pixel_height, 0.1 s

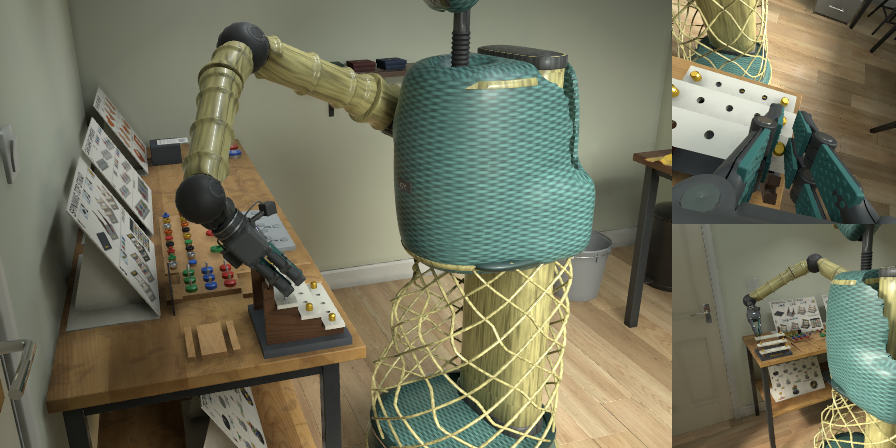R -104 563 1178, 61 77 17, 27 0 -96, 13. Base. Camera 711, -1 36 93, 100 3 0

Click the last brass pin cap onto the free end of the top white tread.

R287283139500500500487 B500500500
